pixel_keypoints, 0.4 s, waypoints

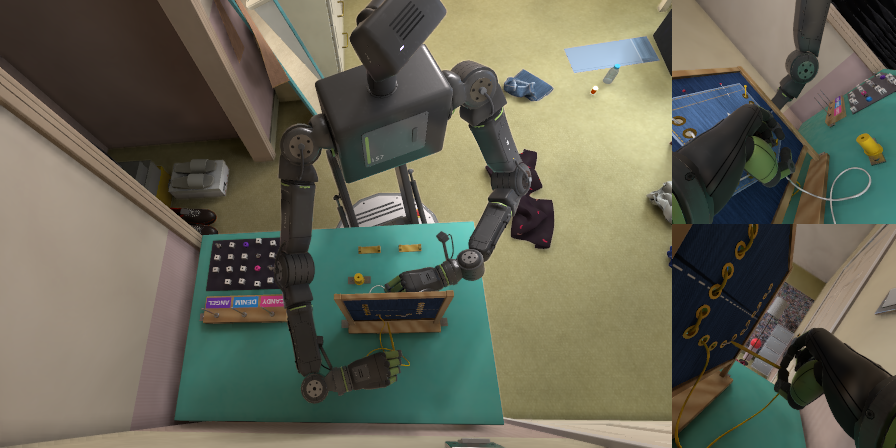R 158 338 996, 79 1 61, 56 -44 -70, 0, tips 18 38 107, 20 52 108, 7 45 63, -10 43 56, -22 41 51. L 153 191 1074, -57 56 61, 77 11 62, 5, tips 18 -32 107, 18 -62 108, 6 -43 74, -10 -41 66, -22 -40 59. Base. Camera 1206, -14 -40 -91

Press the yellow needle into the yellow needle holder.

R527712513559700510564699510t499509495i501489492m500500501r500500500l500500500 L585571500558602502550602498t500500500i500500500m500500500r500500500l500500500 B500500500
